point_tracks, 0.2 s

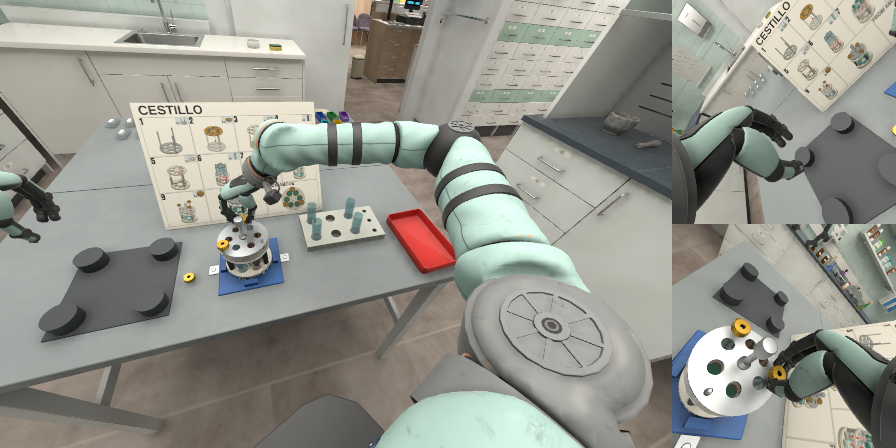R -207 -13 519, -8 69 72, -99 -10 -2, 16, tips 13 26 104, 20 54 105, 6 54 105. L -443 2 352, -10 70 71, 30 70 -65, 29, tips 12 -19 104, 20 -61 105, 5 -61 105. Base. Camera 496, 9 -69 -71
0: (227.9, 170.9, 0.433)
1: (249.3, 218.0, 0.519)
2: (233.1, 216.4, 0.519)
3: (0.013, 0.026, 0.104)
4: (0.020, 0.054, 0.105)
5: (0.006, 0.054, 0.105)
10: (-46.8, 150.6, 0.266)
11: (29.2, 236.4, 0.336)
12: (46.4, 213.0, 0.368)
13: (0.012, -0.019, 0.104)
14: (0.020, -0.061, 0.105)
15: (0.005, -0.061, 0.105)
base: (0.000, 0.000, 0.000)

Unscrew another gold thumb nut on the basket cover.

0: (228.1, 170.9, 0.433)
1: (245.7, 216.2, 0.523)
2: (235.7, 218.2, 0.516)
3: (0.013, 0.034, 0.102)
4: (0.019, 0.050, 0.104)
5: (0.006, 0.049, 0.104)
10: (-47.0, 150.6, 0.266)
11: (29.1, 236.5, 0.336)
12: (46.3, 213.0, 0.368)
13: (0.012, -0.018, 0.104)
15: (0.005, -0.060, 0.105)
